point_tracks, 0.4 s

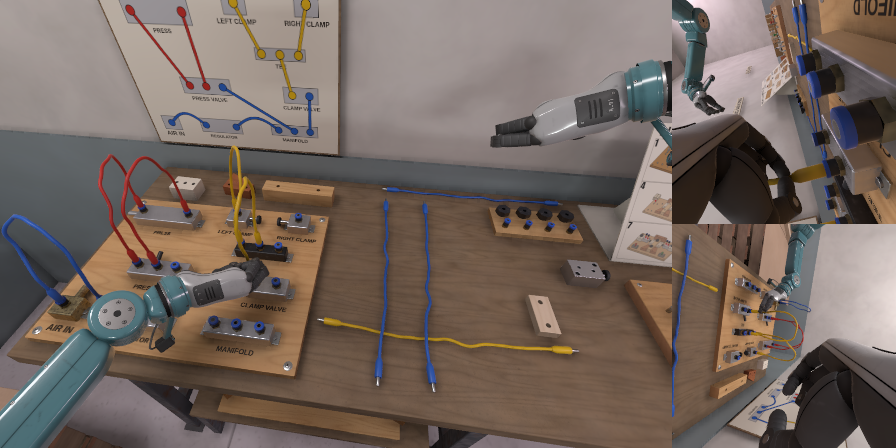R 256 -128 477, -25 -7 97, -95 23 -23, 10, tips 18 29 106, 18 65 108, 6 44 74. L -157 73 605, 22 -35 91, -96 7 26, 0, tips 18 -39 106, 19 -52 108, 7 -45 62. Base. Head -7 46. Camera 585, 0 -70 -72
0: (587.8, 117.1, 0.361)
1: (514.6, 135.5, 0.481)
2: (497.8, 138.8, 0.474)
3: (0.018, 0.029, 0.106)
4: (0.018, 0.065, 0.108)
5: (0.006, 0.044, 0.074)
10: (216.5, 296.8, 0.495)
11: (247.1, 261.7, 0.607)
12: (256.5, 261.3, 0.602)
13: (0.018, -0.039, 0.106)
14: (0.019, -0.052, 0.108)
15: (0.007, -0.045, 0.062)
base: (0.000, 0.000, 0.000)
head: (-0.128, 0.800)

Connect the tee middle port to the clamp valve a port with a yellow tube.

0: (586.2, 116.4, 0.363)
1: (513.7, 134.9, 0.482)
2: (496.8, 138.3, 0.475)
3: (0.017, 0.028, 0.107)
10: (216.0, 295.6, 0.493)
11: (246.8, 260.5, 0.605)
12: (256.3, 260.0, 0.600)
13: (0.021, -0.061, 0.089)
14: (0.024, -0.030, 0.089)
15: (0.007, -0.045, 0.063)
